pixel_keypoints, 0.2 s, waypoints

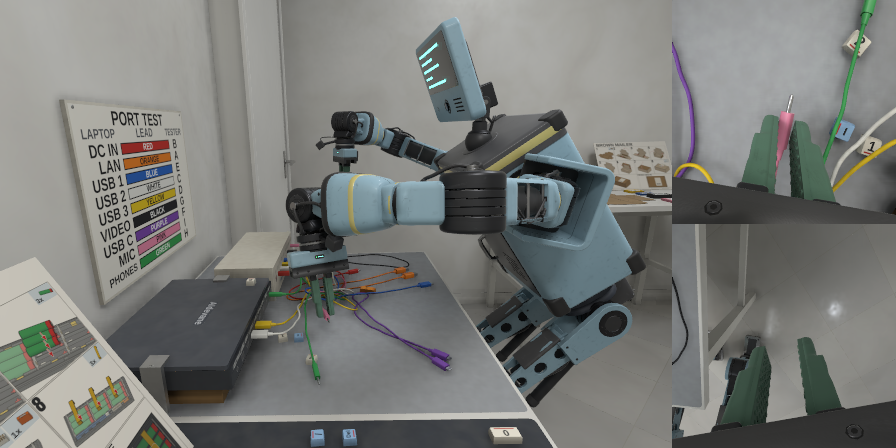R 29 -141 1315, 0 97 23, -33 -22 92, 23. L -22 168 741, 15 99 0, -96 14 -26, 11. Base. Camera 398, -3 -97 -25

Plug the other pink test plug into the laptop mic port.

R507386500 L478523506481614505491613494
